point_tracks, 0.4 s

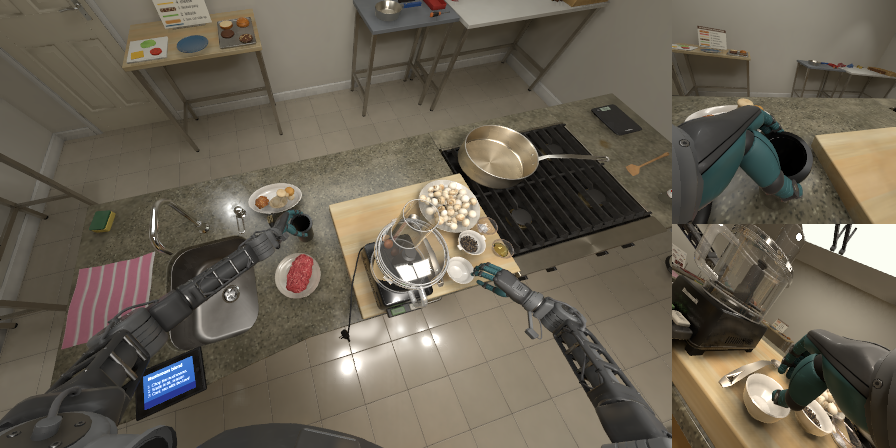R 495 188 781, -36 -2 93, -55 -80 -23, 26, tips 15 26 124, 21 67 125, 4 68 125, -12 68 122. L -135 3 896, 64 14 76, 28 88 -40, 76, tips 14 -3 124, 21 -97 125, 4 -92 125, -12 -89 122. Base. Camera 1851, 0 -42 -91
0: (515.2, 287.0, 0.669)
1: (479.6, 281.9, 0.787)
2: (474.3, 272.0, 0.776)
3: (0.015, 0.026, 0.124)
4: (0.021, 0.067, 0.125)
5: (0.004, 0.068, 0.125)
6: (-0.012, 0.068, 0.122)
10: (276.2, 219.1, 0.806)
11: (304.0, 234.5, 0.877)
12: (298.8, 213.4, 0.915)
13: (0.014, -0.003, 0.124)
14: (0.021, -0.097, 0.125)
15: (0.004, -0.092, 0.125)
16: (-0.012, -0.089, 0.122)
base: (0.000, 0.000, 0.000)

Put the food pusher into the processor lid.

0: (515.0, 286.9, 0.670)
1: (479.5, 281.9, 0.787)
2: (474.2, 271.9, 0.776)
3: (0.015, 0.025, 0.124)
4: (0.021, 0.068, 0.125)
6: (-0.012, 0.068, 0.121)
10: (276.1, 218.8, 0.804)
11: (303.5, 232.6, 0.878)
12: (299.1, 214.6, 0.911)
13: (0.017, -0.035, 0.121)
14: (0.020, -0.073, 0.126)
15: (0.004, -0.083, 0.125)
16: (-0.012, -0.084, 0.122)
